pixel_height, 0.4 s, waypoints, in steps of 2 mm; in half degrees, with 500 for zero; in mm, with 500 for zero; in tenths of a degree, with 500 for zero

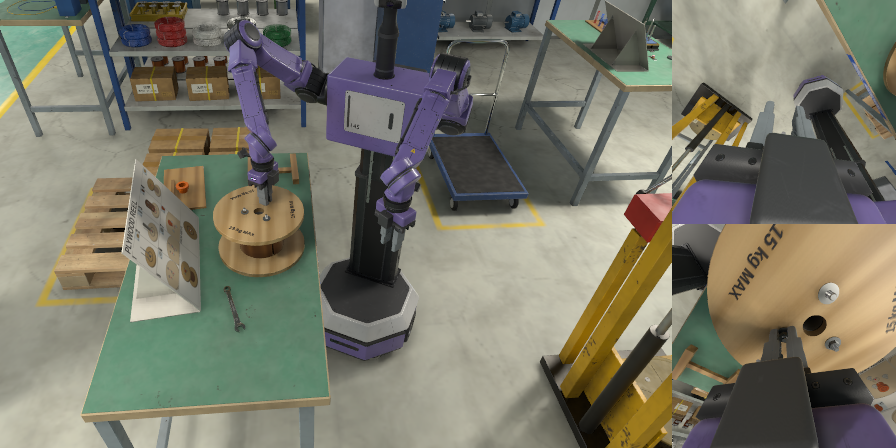R -190 955 1208, 0 100 0, -48 0 -88, 12. L 174 867 931, 0 100 0, -66 0 75, 28. Base. Camera 1981, 2 66 75, 100 -3 0

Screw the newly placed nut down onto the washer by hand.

R265198514500625500488 L390241557500501500500 B500500500
